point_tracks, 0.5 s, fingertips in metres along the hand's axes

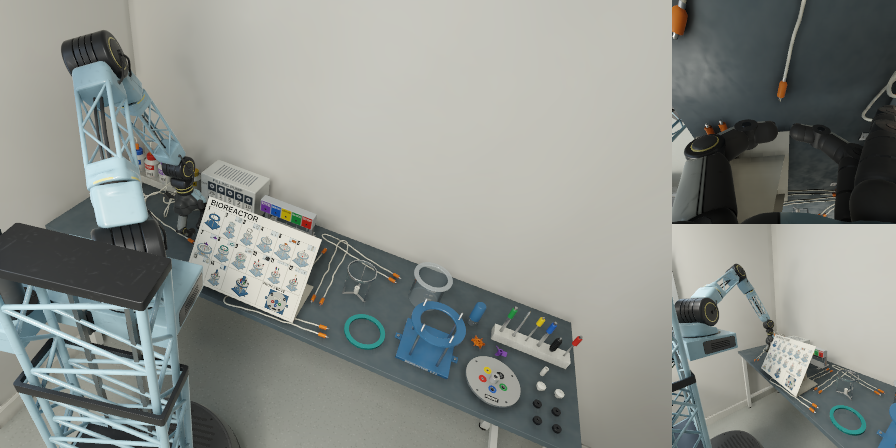R -529 23 1659, 1 78 62, 40 -57 71, 14, tips 0 -20 158, 30 121 161, 0 18 160, -30 125 157. Base. Camera 2015, 17 -76 -62
0: (188.0, 203.3, 1.585)
1: (192.1, 231.7, 1.647)
2: (197.9, 226.4, 1.672)
3 thumb: (0.000, -0.020, 0.158)
4 index: (0.030, 0.121, 0.161)
5 middle: (0.000, 0.018, 0.160)
6 ring: (-0.030, 0.125, 0.157)
base: (0.000, 0.000, 0.000)

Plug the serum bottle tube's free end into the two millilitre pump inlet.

0: (186.1, 201.3, 1.587)
1: (188.1, 229.0, 1.653)
2: (194.4, 224.0, 1.676)
4 index: (0.030, 0.125, 0.157)
